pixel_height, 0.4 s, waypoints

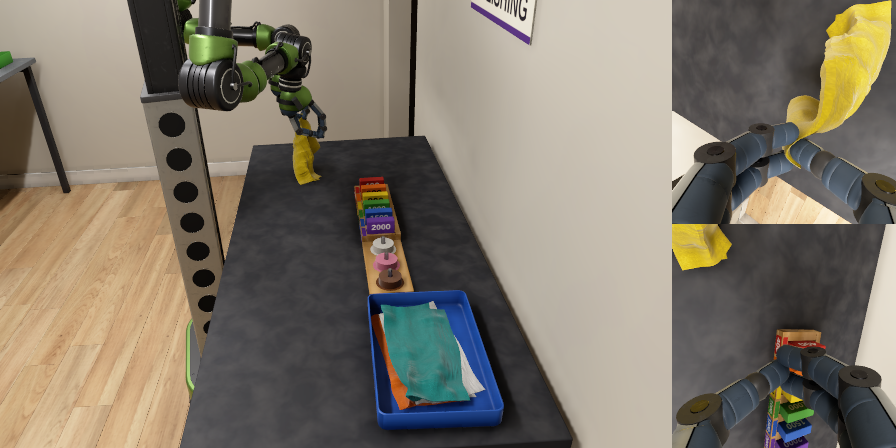R -75 543 1428, 48 87 13, 83 -50 24, 0, tips 0 -5 144, 12 3 146, -12 3 146. L -128 564 1650, 42 90 11, -87 43 -22, 0, tips 0 13 142, 12 2 144, -12 1 143. Base. Camera 737, -2 50 86, 100 5 0

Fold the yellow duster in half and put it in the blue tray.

R317132194t500501500i500499500m500498499 L302117149498502507500t500479489i500518489m500513493 B500500500
